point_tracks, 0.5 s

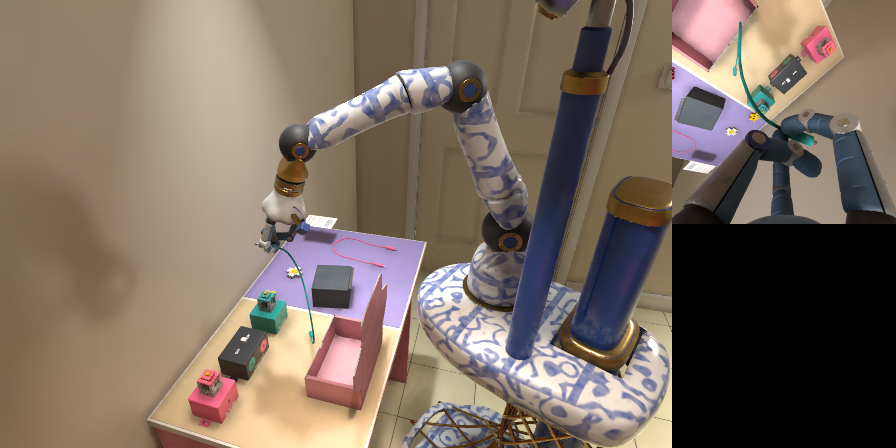R -134 55 960, -25 83 50, -97 -22 -12, 14, tips 0 28 102, 9 0 131, -8 0 131. Base. Camera 892, -4 -86 -51
0: (284.3, 201.4, 0.900)
1: (281.5, 249.6, 0.962)
2: (266.3, 246.4, 0.958)
3: (0.000, 0.028, 0.102)
4: (0.009, 0.000, 0.131)
5: (-0.008, 0.000, 0.131)
base: (0.000, 0.000, 0.000)

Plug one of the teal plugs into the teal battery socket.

0: (284.3, 201.4, 0.900)
1: (278.4, 248.9, 0.962)
2: (269.4, 247.0, 0.959)
3: (0.000, 0.029, 0.102)
4: (-0.004, -0.001, 0.123)
5: (0.005, -0.001, 0.123)
